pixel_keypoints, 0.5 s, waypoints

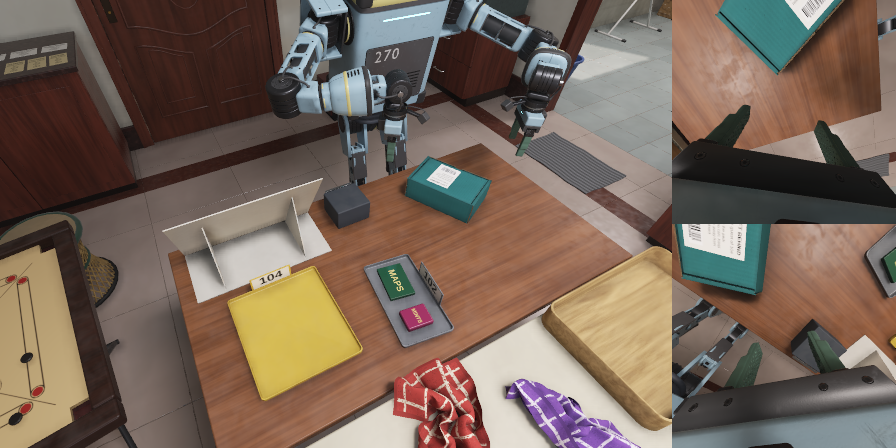R 171 -228 1159, 2 69 73, -19 72 -67, 64. L 574 -256 1189, -4 70 71, 11 -70 70, 90. Base. Camera 916, -2 -69 -73

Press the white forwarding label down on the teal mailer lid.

done
